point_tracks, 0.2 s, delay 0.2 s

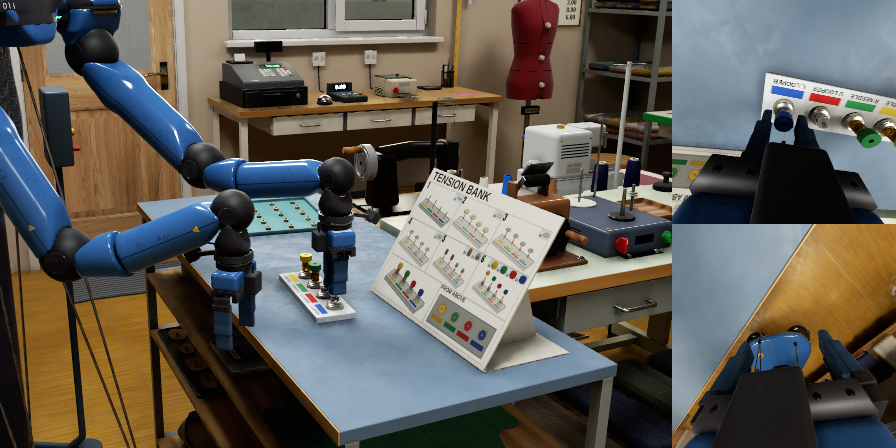R -180 192 1448, -1 96 29, -27 28 -92, 94. L -2 122 1621, -1 96 29, -35 -28 89, 34. Base. Camera 652, 1 -96 -29
0: (233.2, 266.8, 1.413)
1: (246.7, 317.5, 1.500)
2: (222.1, 342.7, 1.395)
10: (334.9, 226.8, 1.587)
11: (329.4, 279.2, 1.646)
12: (338.9, 288.5, 1.597)
base: (0.000, 0.000, 0.000)

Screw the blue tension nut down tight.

0: (233.2, 266.7, 1.413)
1: (246.7, 317.4, 1.500)
2: (222.1, 342.7, 1.395)
10: (334.6, 226.6, 1.588)
11: (321.0, 282.0, 1.630)
12: (346.8, 285.2, 1.615)
